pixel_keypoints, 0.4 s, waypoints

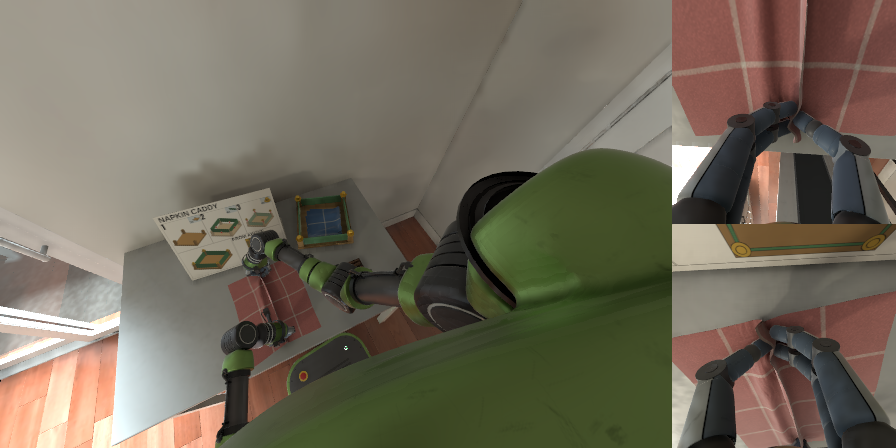R -306 204 949, 2 54 84, 92 -33 19, 0, tips 0 -19 143, 12 -6 144, -12 -6 144. L -201 412 813, -2 55 84, 92 -32 23, 0, tips 0 18 143, 12 5 144, -12 5 143. Base. Camera 1726, 0 -54 -84

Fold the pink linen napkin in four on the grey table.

R416548479423567482429565482t500509497i500495497m500495497 L436660471446667474441670474t500490497i500506496m500506497 B500500500
